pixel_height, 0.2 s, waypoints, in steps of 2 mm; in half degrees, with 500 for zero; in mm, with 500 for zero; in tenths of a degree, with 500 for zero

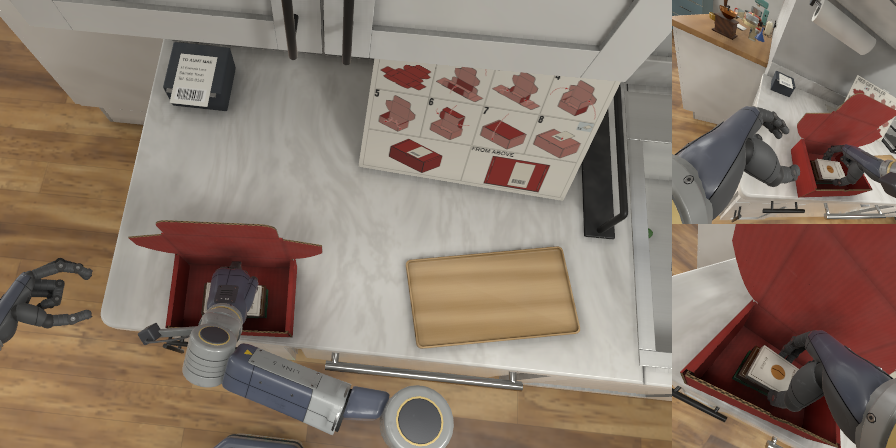R -185 1023 180, 0 100 2, 5 -2 100, 51, tips 15 12 124, 24 78 125, 6 78 125, -10 42 56, -22 42 51. L -407 911 166, 88 47 12, 16 -4 -99, 52, tips 15 -13 124, 24 -80 125, 7 -81 125, -10 -40 66, -22 -39 59. Base. Camera 1990, 0 95 30, 100 -1 0

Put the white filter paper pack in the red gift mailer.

R231296484500500500485t501511499i499493499m500494499r500500501l500500500 L082293540500500500499t500499500i500499500m500500500r500500500l500500500 B500500500
